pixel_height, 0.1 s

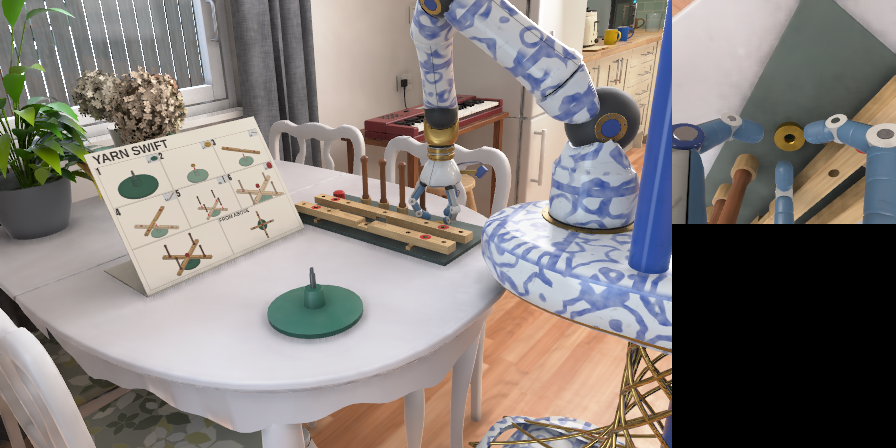R 215 473 1176, 1 100 1, -66 1 -75, 42, tips 0 -29 132, 25 14 132, -25 15 132. Base. Camera 499, -2 37 93, 100 6 0

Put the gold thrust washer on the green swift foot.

R439223014500500500501t500500499i500500500m500500500
